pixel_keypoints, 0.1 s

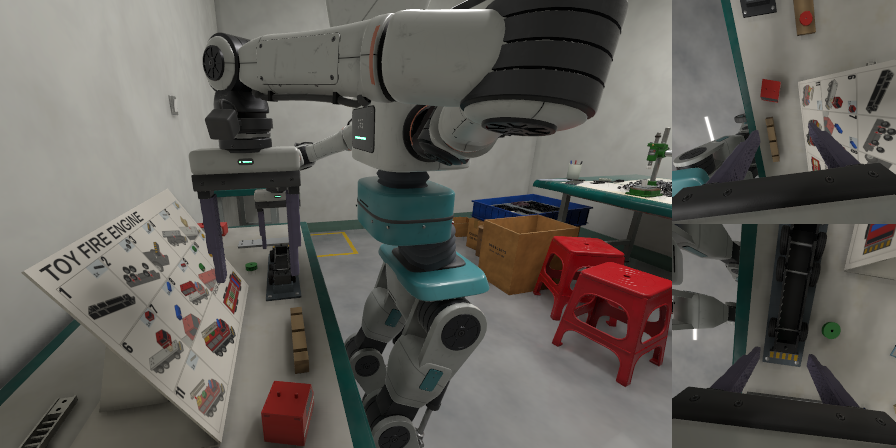R -170 59 957, 1 95 30, -98 7 -17, 86. L -110 63 441, 2 95 30, -98 7 -17, 90. Base. Camera 395, -1 -95 -30

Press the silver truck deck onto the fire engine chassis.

R441459497461513501426518494 L414440500
